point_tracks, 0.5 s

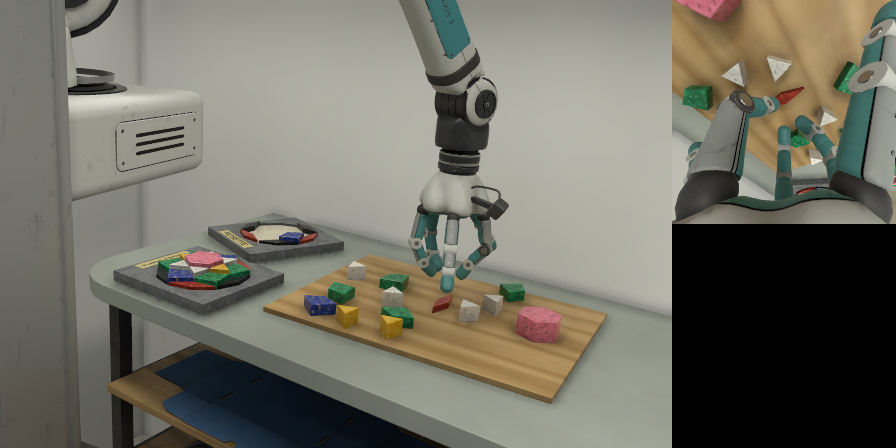R 169 66 1061, -7 96 27, -89 -18 42, 30, tips 0 -23 146, 111 -36 131, 14 18 147, -13 19 147, -112 -36 129. Base. Camera 416, 7 -96 -27
0: (454.6, 189.5, 1.028)
1: (461.6, 269.5, 1.050)
2: (430.3, 262.7, 1.071)
3: (0.000, -0.023, 0.146)
4: (0.111, -0.036, 0.131)
5: (0.014, 0.018, 0.147)
6: (-0.013, 0.019, 0.147)
7: (-0.112, -0.036, 0.129)
base: (0.000, 0.000, 0.000)

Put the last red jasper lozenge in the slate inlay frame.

0: (452.8, 201.0, 1.033)
1: (459.7, 280.4, 1.056)
2: (428.7, 273.4, 1.077)
4: (0.114, -0.037, 0.128)
7: (-0.113, -0.037, 0.129)
